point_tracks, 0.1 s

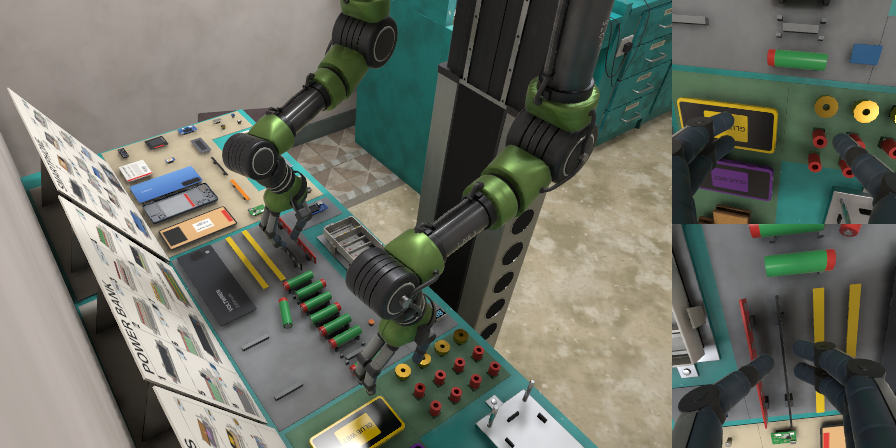R -102 26 1177, -4 76 65, -83 34 -44, 16, tips 0 -17 145, 12 16 147, -12 16 147. L 93 235 918, -12 79 61, 82 -26 50, 88, tips 0 53 145, 12 -52 146, -12 -52 146. Base. Camera 1670, 2 -74 -67
0: (284.8, 189.7, 1.099)
1: (293.3, 232.7, 1.185)
2: (278.4, 238.6, 1.169)
3: (0.000, -0.017, 0.145)
4: (0.012, 0.016, 0.147)
5: (-0.012, 0.016, 0.147)
10: (406.6, 317.0, 0.845)
11: (417.2, 355.0, 0.945)
12: (365.8, 381.3, 0.891)
13: (0.000, 0.053, 0.145)
14: (0.012, -0.052, 0.146)
15: (-0.012, -0.052, 0.146)
base: (0.000, 0.000, 0.000)

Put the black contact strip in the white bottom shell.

0: (284.2, 196.2, 1.107)
1: (293.8, 237.3, 1.194)
2: (278.9, 243.8, 1.179)
10: (406.8, 317.2, 0.845)
11: (417.6, 355.1, 0.945)
12: (365.8, 381.5, 0.891)
13: (0.000, 0.054, 0.145)
15: (-0.012, -0.053, 0.146)
